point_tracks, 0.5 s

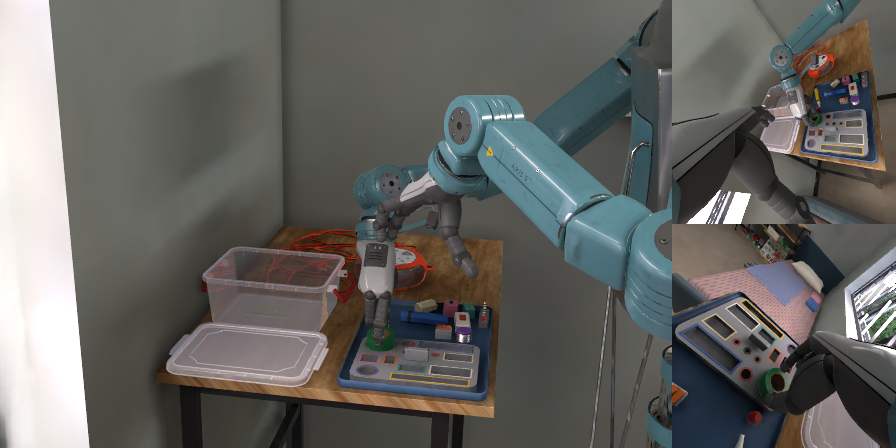R 70 164 1334, 3 92 39, -20 39 -90, 23, tips 15 21 124, 16 73 125, 6 45 63. L 116 48 1096, -1 95 30, 56 25 -79, 96, tips 15 36 106, 21 -129 107, 4 -130 108. Base. Camera 598, 1 -95 -30
0: (379.5, 258.7, 1.287)
1: (382.1, 321.9, 1.353)
2: (378.0, 335.6, 1.315)
3: (0.015, 0.021, 0.124)
4: (0.016, 0.073, 0.125)
5: (0.006, 0.045, 0.063)
10: (430.1, 169.1, 1.060)
11: (456.5, 274.4, 1.050)
12: (398.2, 248.0, 1.142)
13: (0.015, 0.036, 0.106)
14: (0.021, -0.129, 0.107)
15: (0.004, -0.130, 0.108)
base: (0.000, 0.000, 0.000)

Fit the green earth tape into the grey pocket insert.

0: (380.5, 259.7, 1.292)
1: (381.4, 327.6, 1.345)
2: (378.8, 335.5, 1.320)
3: (0.016, 0.037, 0.121)
4: (0.017, 0.058, 0.122)
13: (0.015, 0.037, 0.107)
15: (0.004, -0.131, 0.108)
